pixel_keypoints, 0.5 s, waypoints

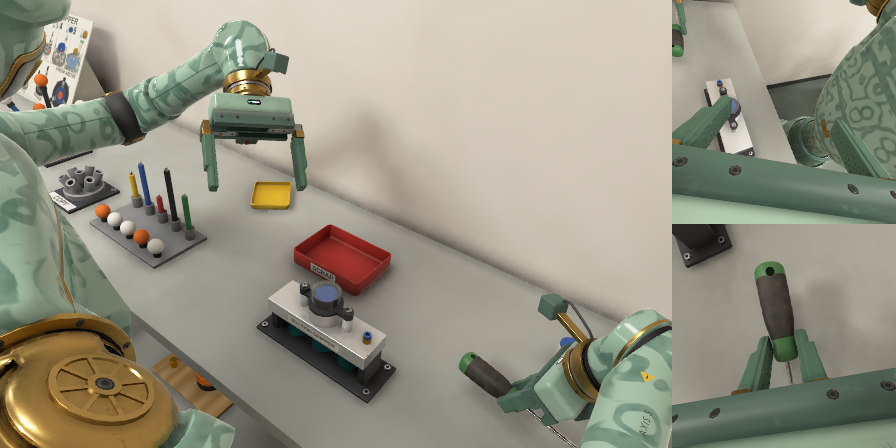R 245 235 657, -37 49 79, 74 -36 57, 27. L -105 -58 650, 16 95 -28, -92 3 -40, 110. Base. Camera 614, 5 -82 -57

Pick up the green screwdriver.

R741714496665752506679729496 L413318500 B500500500
